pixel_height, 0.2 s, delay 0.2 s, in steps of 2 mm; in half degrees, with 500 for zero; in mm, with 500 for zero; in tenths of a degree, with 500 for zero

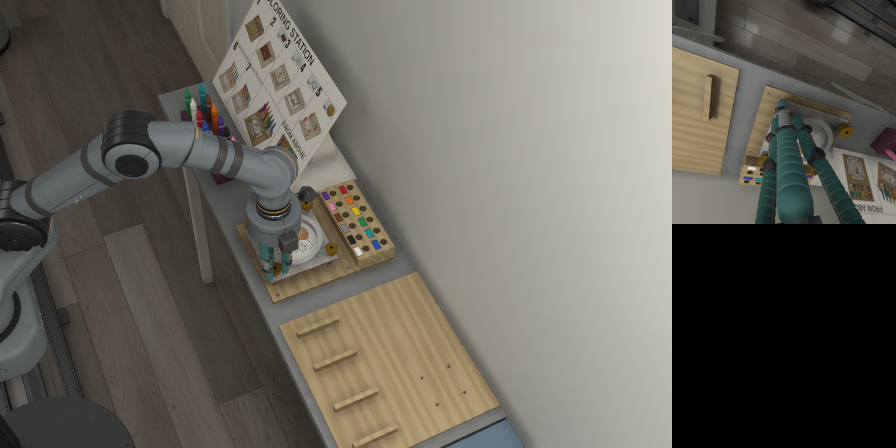R -68 1375 896, -1 100 0, -100 -1 2, 24. Base. Camera 2295, 3 81 59, 100 -4 0

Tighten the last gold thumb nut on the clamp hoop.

R275266460500586499476 B500500500
